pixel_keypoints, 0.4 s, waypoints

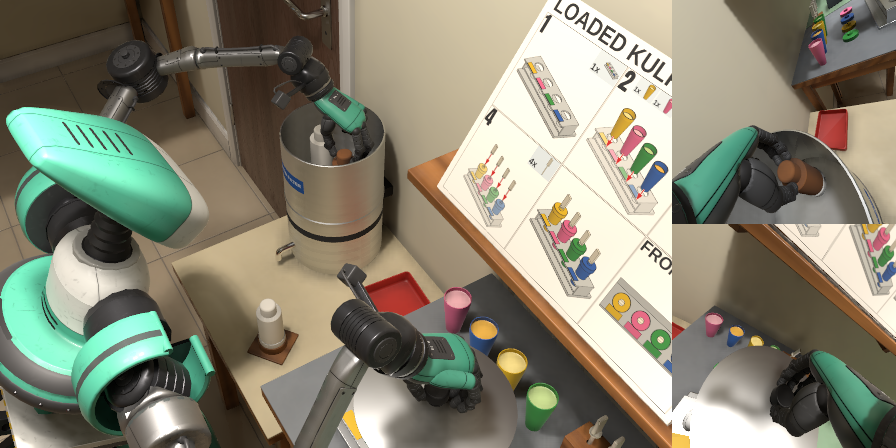R 131 214 981, 2 68 73, 95 -25 20, 25, tips 15 26 124, 21 66 125, 4 66 125, -12 61 122, -28 63 109. L 17 -139 1490, 1 68 73, -91 -29 29, 31, tips 14 -24 124, 23 -69 125, 5 -70 125, -10 -41 56, -22 -41 52. Base. Camera 1887, -2 -69 -73

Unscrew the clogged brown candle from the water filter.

R606664500588747501609737498t501525492i499487496m500489495l500500500 L507324503503384510512410495t500500500i500501500m501500500r500501506l501502507 B500500500
